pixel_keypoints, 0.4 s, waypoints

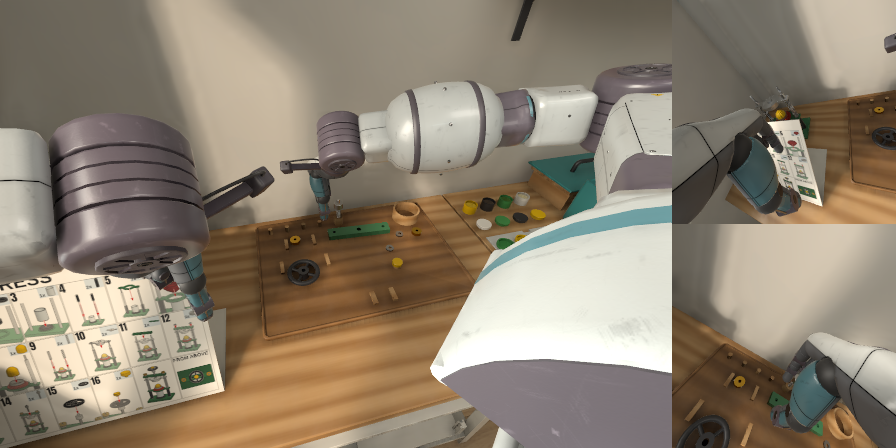R -36 -48 755, 0 75 66, -20 -65 73, 27, tips 21 25 153, 22 91 154, 9 54 93. L -210 90 412, 0 75 67, 78 42 -46, 46, tips 21 -12 153, 21 -103 155, 8 -54 93. Base. Head -52 42. Camera 637, 0 -75 -66

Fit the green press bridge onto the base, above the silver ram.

R525440665525501649520482649t500499500i499501500m500500500 L310499501359615503335580498t500500500i500500500m500500499 B500500500
